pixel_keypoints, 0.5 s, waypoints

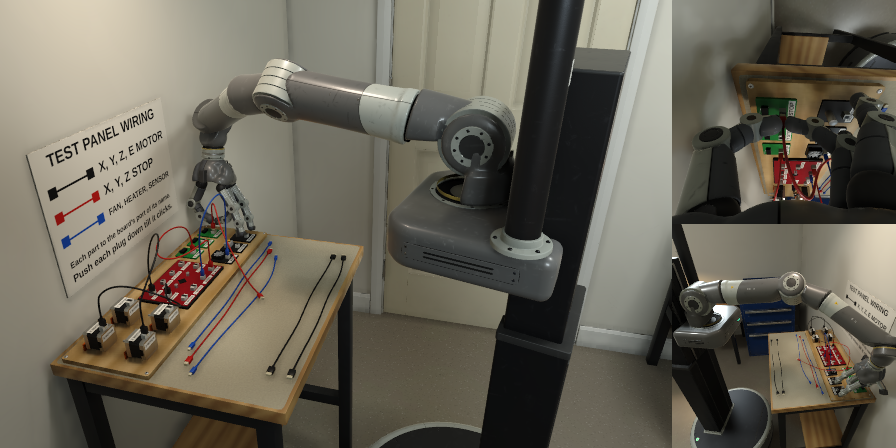R -332 -4 1452, -4 97 25, 96 11 -25, 2, tips 0 -14 158, 30 95 176, 0 11 161, -30 95 177. Base. Camera 694, -1 -89 -45

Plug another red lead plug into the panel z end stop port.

R378435502377499501381499502t500519487i500500500m500472479r500500499
